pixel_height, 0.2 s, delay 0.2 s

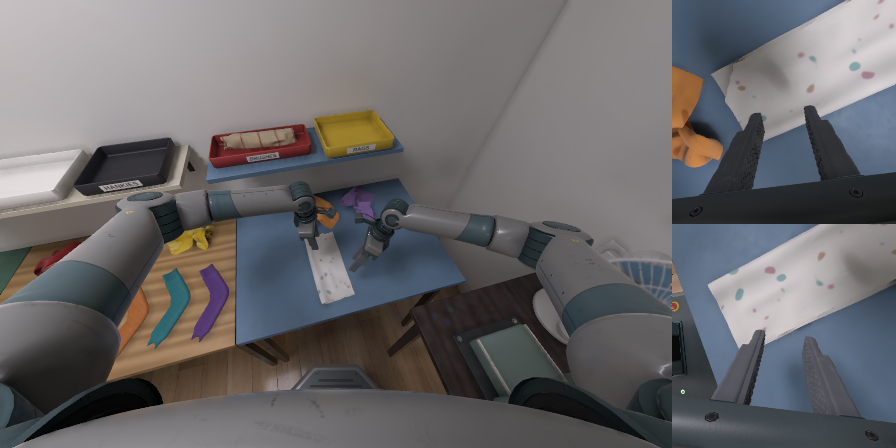R 66 716 386, -39 91 -10, 27 22 94, 42. L -79 713 478, 9 99 9, -2 9 -100, 45. Base. Head 0 52. Camera 806, 0 79 62, 100 0 0

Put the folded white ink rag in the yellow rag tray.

R348256086513469490504 L313247089496483495500 B500500500 E500500
